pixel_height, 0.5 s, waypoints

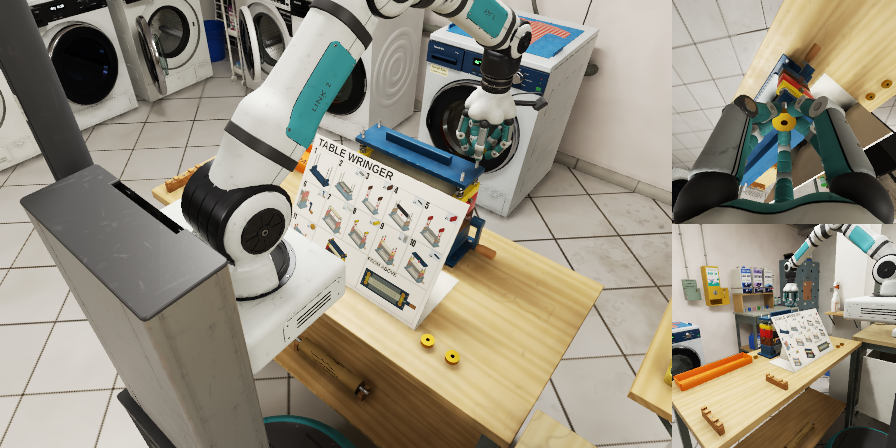R 319 592 908, 0 100 0, -86 0 -51, 22, tips 0 -18 146, 18 -5 146, 12 16 146, -11 16 147, -18 -6 146. Base. Camera 879, 0 67 75, 100 1 0

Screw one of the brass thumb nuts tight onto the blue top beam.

R479152279500500500485t500519488i472507482m478479481r517475480l526514482 B500500500
